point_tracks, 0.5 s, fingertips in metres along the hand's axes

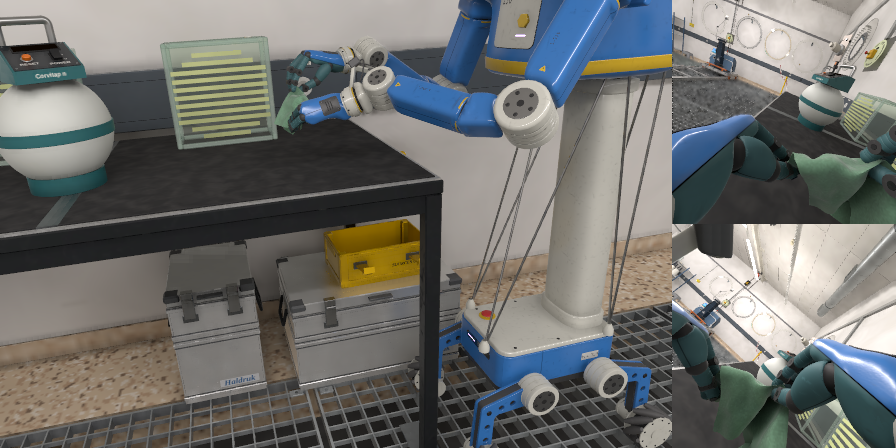R -97 -326 1240, -61 80 1, -69 -52 -51, 0, tips 16 42 123, 22 54 125, 5 52 124. L -96 -234 1191, -59 21 78, 72 -29 63, 0, tips 14 -40 126, 22 -50 125, 3 -47 125. Base. Camera 1172, -6 -93 -37
0: (325.0, 48.1, 1.239)
1: (297.9, 90.5, 1.245)
2: (291.9, 85.1, 1.235)
3 thumb: (0.016, 0.042, 0.123)
4 index: (0.022, 0.054, 0.125)
5 middle: (0.005, 0.052, 0.124)
10: (323.2, 101.7, 1.098)
11: (296.9, 121.4, 1.198)
12: (290.2, 122.8, 1.185)
13 thumb: (0.014, -0.040, 0.126)
14 index: (0.022, -0.050, 0.125)
15 middle: (0.003, -0.047, 0.125)
base: (0.000, 0.000, 0.000)

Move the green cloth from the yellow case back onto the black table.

0: (325.0, 48.0, 1.239)
1: (297.9, 90.5, 1.245)
2: (291.9, 85.1, 1.235)
3 thumb: (0.017, 0.056, 0.117)
4 index: (0.020, 0.042, 0.120)
5 middle: (0.005, 0.050, 0.123)
10: (312.6, 74.2, 1.056)
11: (296.2, 106.9, 1.160)
12: (288.6, 108.2, 1.150)
13 thumb: (0.018, -0.072, 0.112)
14 index: (0.018, -0.029, 0.116)
15 middle: (0.005, -0.040, 0.120)
